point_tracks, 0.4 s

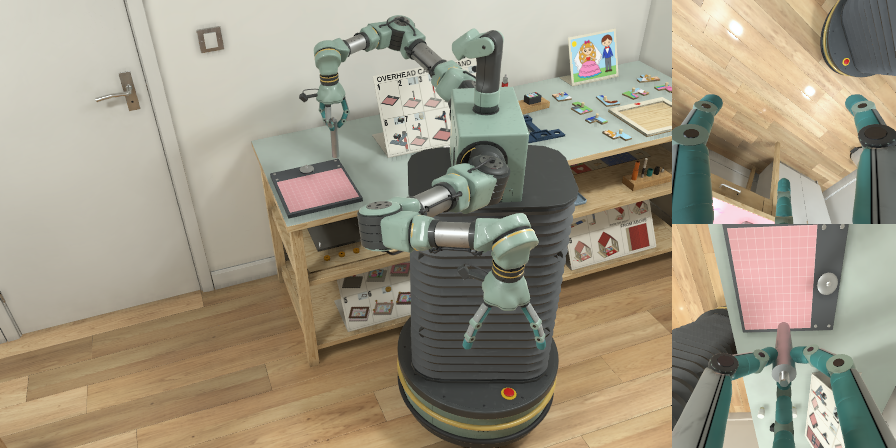R -9 -328 2099, 8 80 59, 25 -59 77, 18, tips 0 -17 145, 14 8 146, -15 9 146. L 338 213 1302, 8 80 60, 8 -60 80, 142, tips 0 82 147, 71 -41 147, -71 -41 147. Base. Camera 1216, -7 -80 -59
0: (329.4, 89.8, 2.027)
1: (330.9, 126.3, 2.084)
2: (333.8, 120.9, 2.113)
3: (0.000, -0.017, 0.145)
4: (0.014, 0.008, 0.146)
5: (-0.015, 0.009, 0.146)
10: (505.3, 283.6, 1.230)
11: (495.6, 299.6, 1.366)
12: (505.9, 357.7, 1.237)
13: (0.000, 0.082, 0.147)
14: (0.071, -0.041, 0.147)
15: (-0.071, -0.041, 0.147)
base: (0.000, 0.000, 0.000)

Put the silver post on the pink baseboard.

0: (331.2, 88.7, 2.029)
1: (333.0, 124.2, 2.091)
2: (334.8, 120.8, 2.109)
3: (0.000, 0.005, 0.133)
4: (-0.013, -0.006, 0.126)
5: (0.013, -0.007, 0.125)
10: (508.0, 281.3, 1.231)
11: (497.8, 297.8, 1.367)
12: (508.4, 355.4, 1.238)
base: (0.007, 0.004, 0.023)
